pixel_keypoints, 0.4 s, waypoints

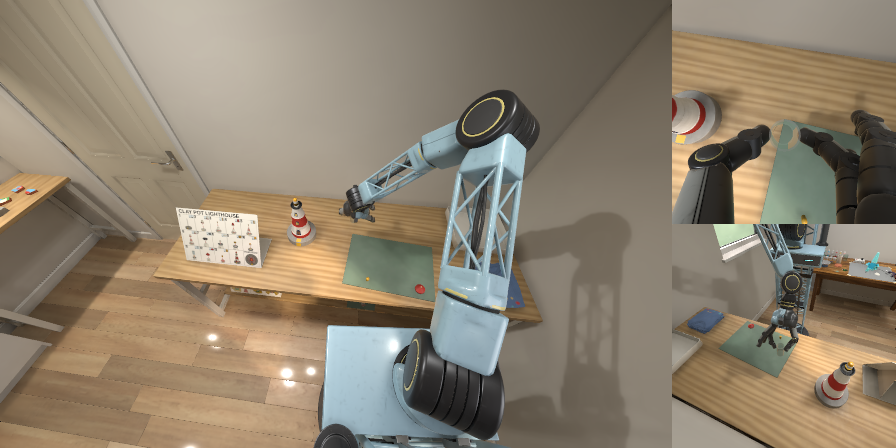R 90 -50 1118, 2 16 99, 100 2 -2, 35, tips 0 -30 175, 30 96 176, 0 28 177, -30 96 176. Camera 1085, 0 -63 -78

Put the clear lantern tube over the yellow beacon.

R499461473493470474500470477t500507498i500499500m500490497r500499500
